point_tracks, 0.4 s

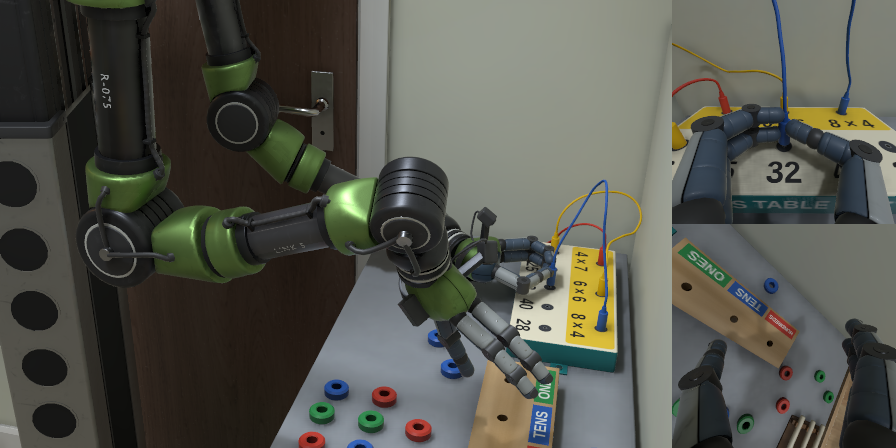R 179 165 963, 58 80 16, 34 -6 -94, 126, tips 0 -75 146, 12 74 147, -12 74 147. L 337 71 1324, 96 15 -23, -27 50 -82, 2, tips 0 10 127, 12 -8 130, -12 -10 131. Base. Camera 713, 0 -90 -44
0: (435.0, 285.9, 0.944)
1: (463.7, 364.9, 1.031)
2: (531.4, 377.5, 0.894)
3: (0.000, -0.075, 0.146)
4: (0.012, 0.074, 0.147)
5: (-0.012, 0.074, 0.147)
10: (476.2, 256.7, 1.351)
11: (553.8, 273.2, 1.315)
12: (554.7, 265.4, 1.333)
13: (0.000, 0.010, 0.127)
14: (0.012, -0.008, 0.130)
15: (-0.012, -0.010, 0.131)
base: (0.000, 0.000, 0.000)

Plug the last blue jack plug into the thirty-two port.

0: (435.2, 285.9, 0.944)
1: (463.9, 364.9, 1.032)
2: (531.7, 377.5, 0.895)
10: (474.0, 263.9, 1.358)
11: (551.2, 280.2, 1.323)
12: (552.0, 273.1, 1.339)
13: (0.000, -0.004, 0.117)
14: (0.012, 0.005, 0.122)
15: (-0.012, 0.004, 0.122)
